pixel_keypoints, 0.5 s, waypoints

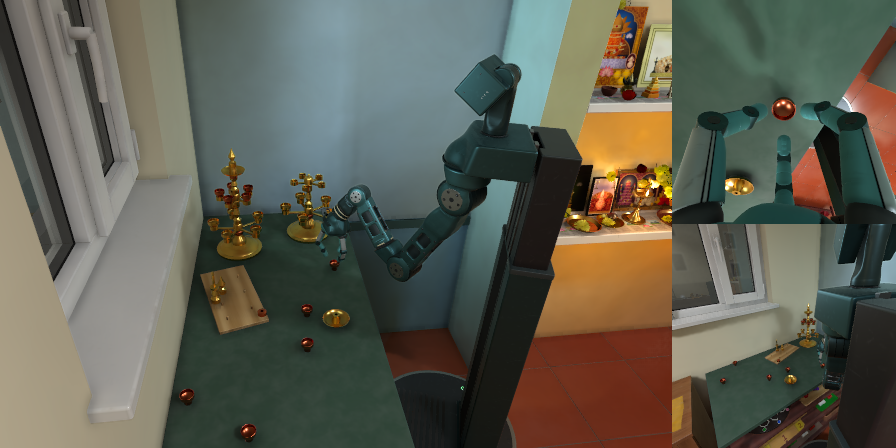R -4 103 1675, -3 86 51, 100 5 -1, 45, tips 0 -31 153, 27 16 153, -26 15 152. Base. Camera 1019, 3 -86 -51

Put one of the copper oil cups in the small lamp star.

R499512511491555511505556511t500506500i495497500m504497500
